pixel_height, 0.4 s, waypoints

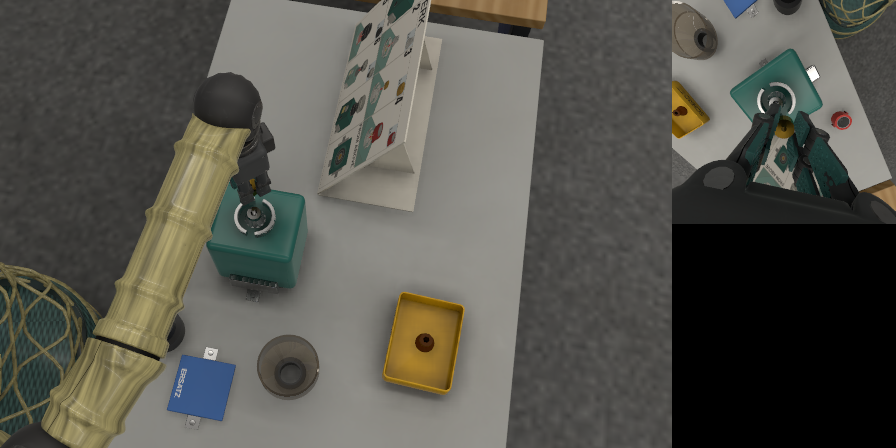R -133 1015 497, 1 100 1, -50 -1 86, 21. Camera 1275, 0 92 39, 100 0 0

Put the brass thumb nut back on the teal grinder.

R249200236499492501492
